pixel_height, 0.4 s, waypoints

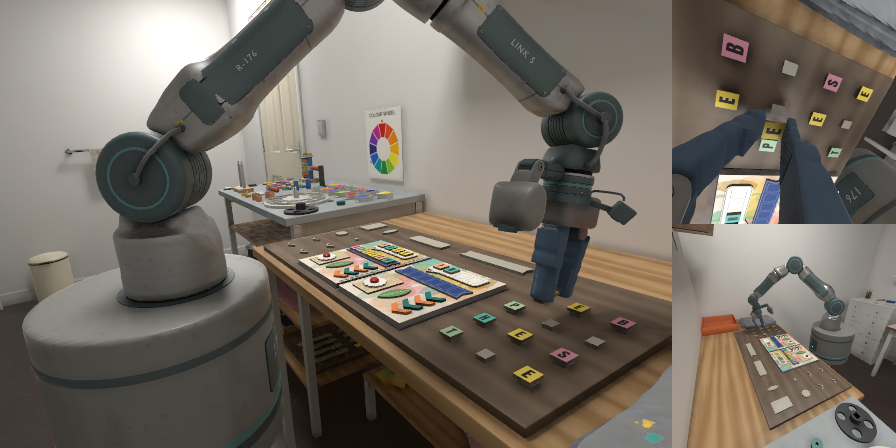R 294 251 529, -21 97 -12, -85 -24 -46, 24. Camera 319, -2 23 97, 100 7 0

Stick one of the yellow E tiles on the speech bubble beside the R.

R478264070504500495496
